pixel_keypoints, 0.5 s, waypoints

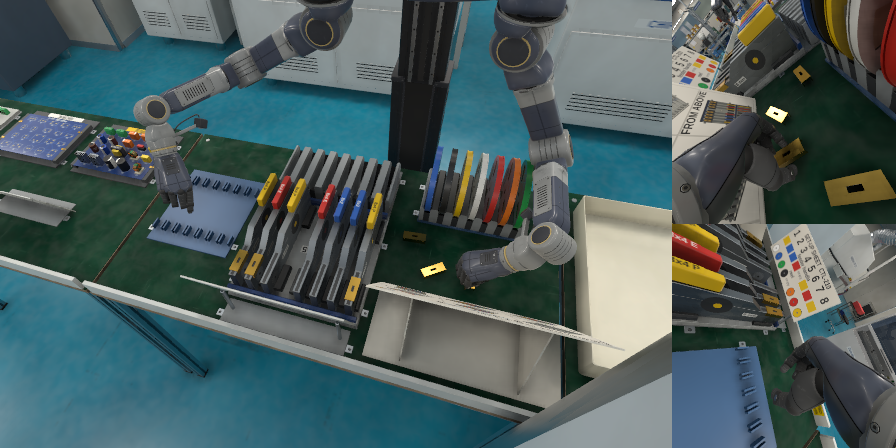R -384 -53 1031, -10 65 75, 46 70 -55, 16, tips 15 25 124, 15 68 125, 6 43 74, -10 40 66, -21 39 59. L 337 134 992, 6 59 80, 98 13 -18, 16, tips 15 -25 124, 15 -69 125, 6 -43 74, -10 -40 66, -22 -39 60. Base. Camera 1716, -7 -59 -80

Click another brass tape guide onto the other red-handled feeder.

R342416501350462498352473503t500500500i500499500m500500500r500500499l500500500 L643540503636580504628577501t501485497i502516496m500500497r500500498l501500498 B500500500
